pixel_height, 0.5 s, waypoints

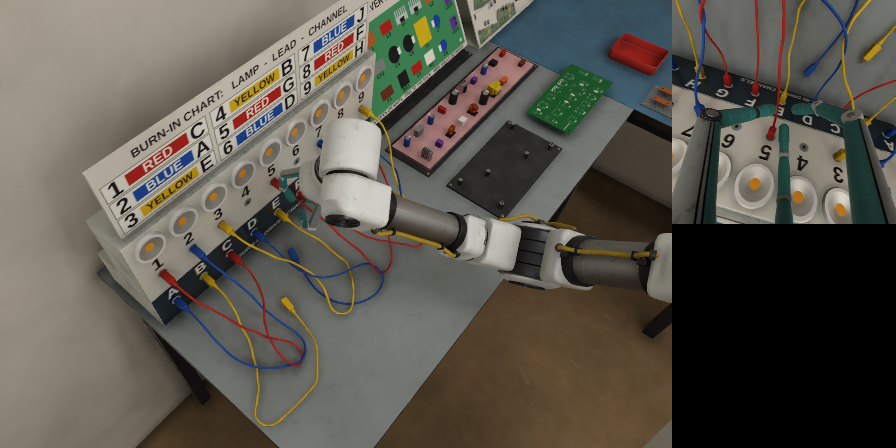R -58 794 607, -28 88 37, -82 -2 -58, 24, tips 0 -18 199, 16 9 199, -16 9 200. Base. Camera 957, 1 82 58, 100 -1 0

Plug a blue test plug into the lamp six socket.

R288239069486512488501t500500500i500500500m501500499 B500500500
